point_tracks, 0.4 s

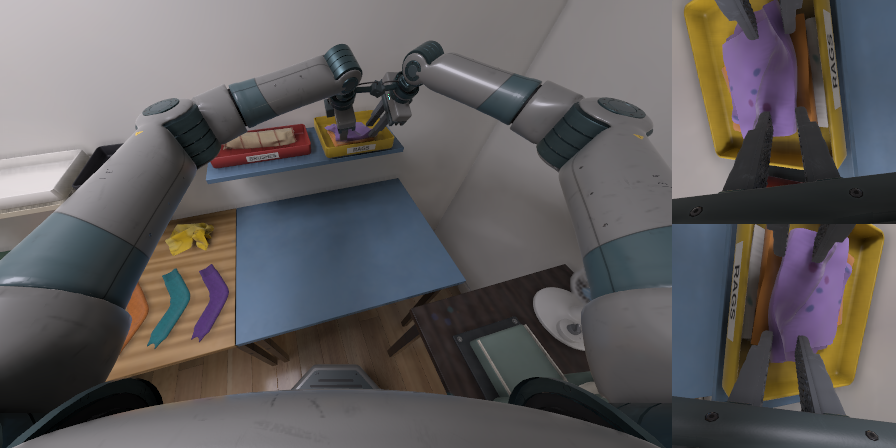R 120 -320 750, -29 16 94, -22 -97 9, 26. L 21 -300 731, 3 9 100, 21 97 -9, 26. Base. Head 0 52. Camera 806, 0 -62 -79
0: (389.7, 103.6, 0.637)
1: (372.4, 133.7, 0.748)
2: (369.2, 120.9, 0.752)
10: (341.1, 108.8, 0.612)
11: (342.8, 137.3, 0.729)
12: (339.9, 124.2, 0.733)
base: (0.000, 0.000, 0.000)
head: (-0.001, 0.902)

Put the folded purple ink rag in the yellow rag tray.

0: (393.8, 96.5, 0.608)
1: (375.3, 128.9, 0.719)
2: (371.9, 115.7, 0.723)
10: (342.7, 101.5, 0.583)
11: (344.2, 132.4, 0.700)
12: (341.1, 118.7, 0.704)
head: (-0.001, 0.901)
